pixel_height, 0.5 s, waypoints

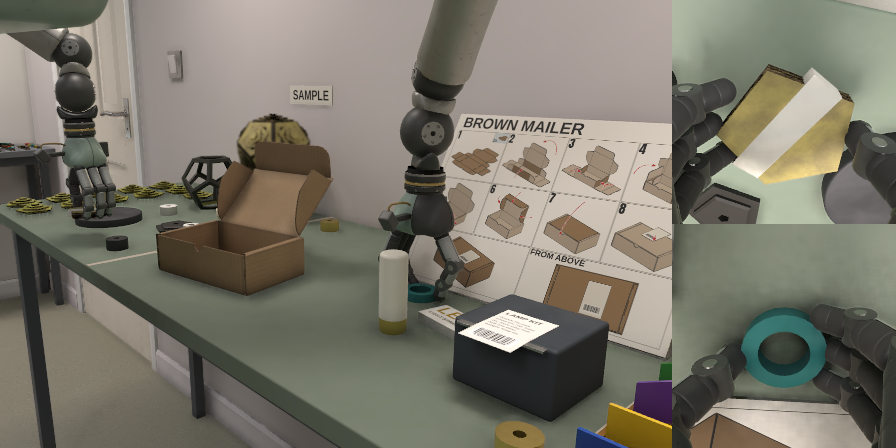R 128 304 868, -1 100 0, -77 -1 63, 46, tips 0 -32 145, 23 25 146, 0 31 147, -23 26 146. L -515 255 1224, 1 100 0, -74 0 67, 76, tips 0 47 145, 23 -37 147, 0 -47 146, -23 -39 147. Base. Camera 322, 0 23 97, 100 0 0

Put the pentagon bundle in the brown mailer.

R420286017500500500486t500505499i500500500m500494499r500500500 L111192107500497500485t500496500i500500500m500506500r500500500 B500500500
